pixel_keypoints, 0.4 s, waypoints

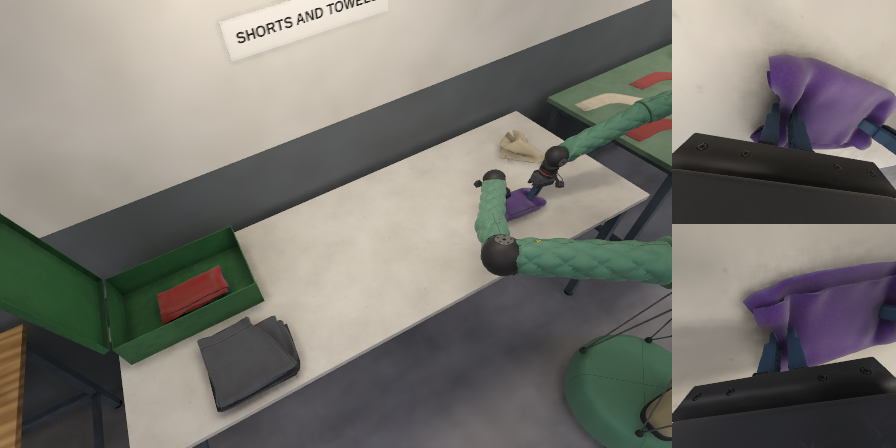R 854 -119 1716, -15 73 67, -88 21 -43, 10. L 690 -57 1684, 37 53 76, 82 -57 1, 12. Base. Camera 1317, -11 -66 -75

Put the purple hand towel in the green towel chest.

R707424498694457496692458500 L657453499661476499657480499 B500500500
